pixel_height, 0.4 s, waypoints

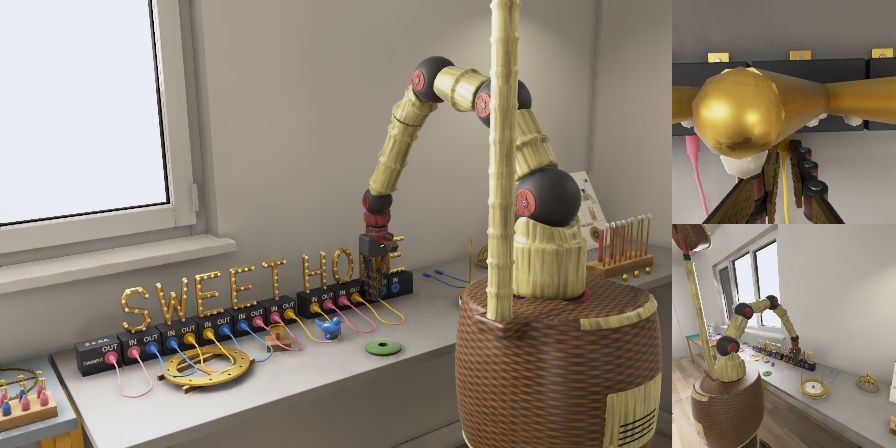R 94 626 1819, -4 100 7, 84 -1 55, 10. Base. Camera 671, -1 22 97, 100 3 0

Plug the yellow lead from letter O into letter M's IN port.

R375291046500500500512 B500500500
